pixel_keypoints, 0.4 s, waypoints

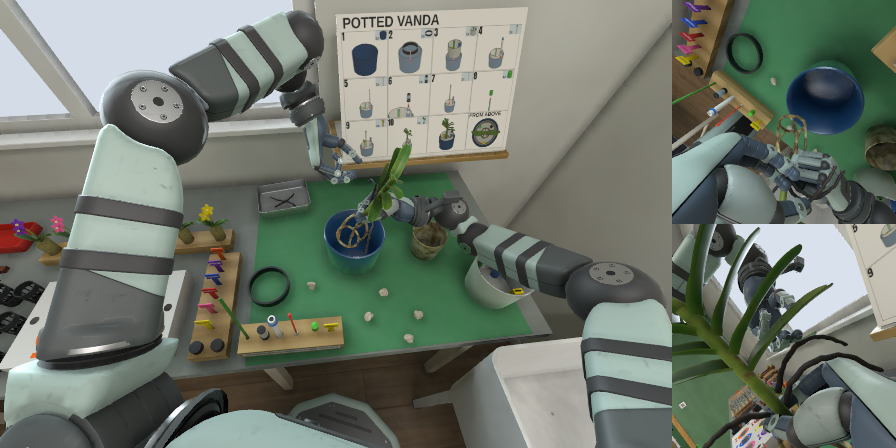R 46 -15 524, -79 47 -41, -61 -68 41, 0, tips 11 33 104, 15 39 104, 5 38 53, -9 37 47. L 33 -110 521, 90 36 24, 42 -86 -27, 16, tips 13 -25 104, 20 -53 105, 5 -54 105, -8 -34 55. Base. Head 15 51. Camera 1446, 0 -62 -78

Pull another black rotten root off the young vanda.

R564449500t507514495i502487494m500500500r500500500 L472389522532416519524440519t500500499i500500500m500500500r500500501 B500500500
